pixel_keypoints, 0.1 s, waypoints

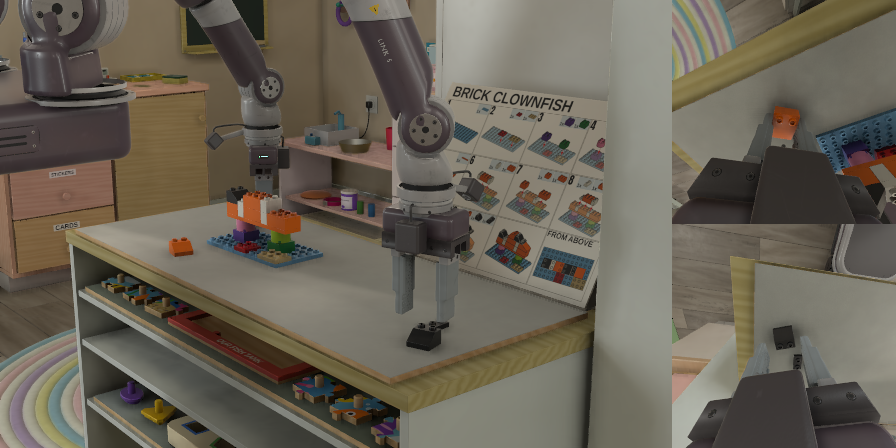R 108 100 1248, 1 97 26, -83 -13 54, 46. L -128 -24 1828, 1 97 25, 8 25 -96, 31. Base. Camera 472, -1 -97 -25

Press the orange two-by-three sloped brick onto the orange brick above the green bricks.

R588479499611628499564613499 L428353484431456493428452477 B500500500
